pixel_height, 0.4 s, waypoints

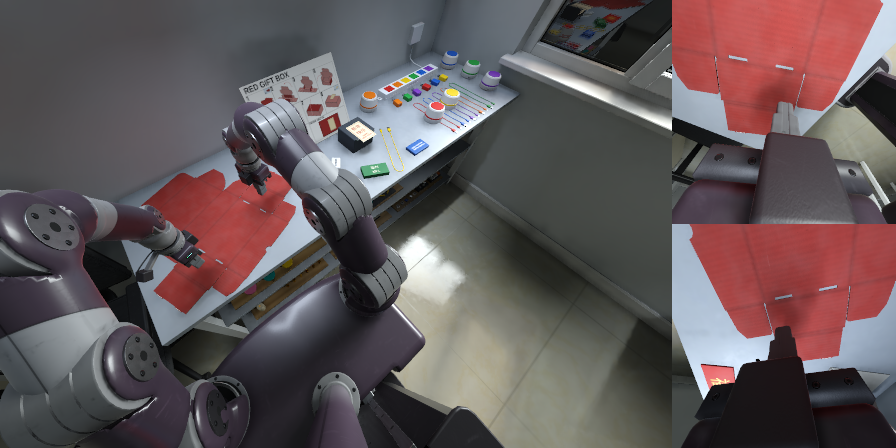R -257 637 507, 0 100 0, -87 0 49, 0. L -403 640 243, 0 100 0, 87 0 -49, 0. Base. Camera 734, 0 86 50, 100 0 0

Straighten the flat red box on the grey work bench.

R263193077500500500500 L200264074 B500500500
